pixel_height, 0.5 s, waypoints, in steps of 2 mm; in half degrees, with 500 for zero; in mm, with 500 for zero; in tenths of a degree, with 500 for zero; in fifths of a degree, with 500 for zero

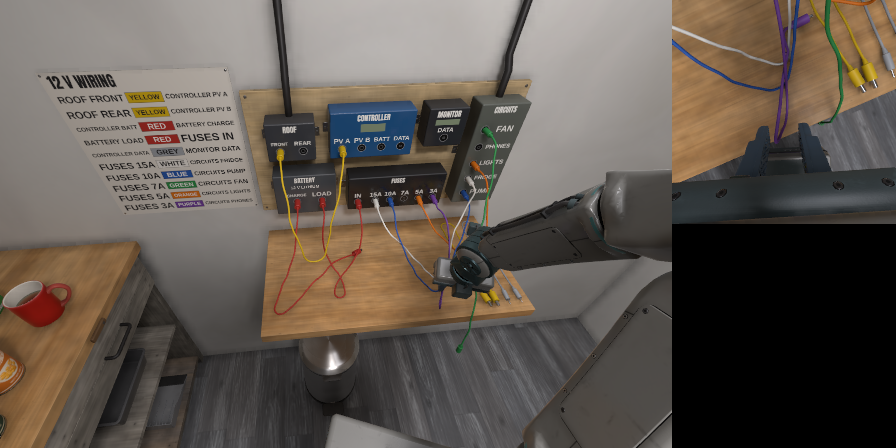R 270 602 424, 7 94 33, 97 0 -22, 30. Base. Head 15 43. Camera 1577, 0 68 73, 100 0 0

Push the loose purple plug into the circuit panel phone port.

R443296461495510501500 B500500500
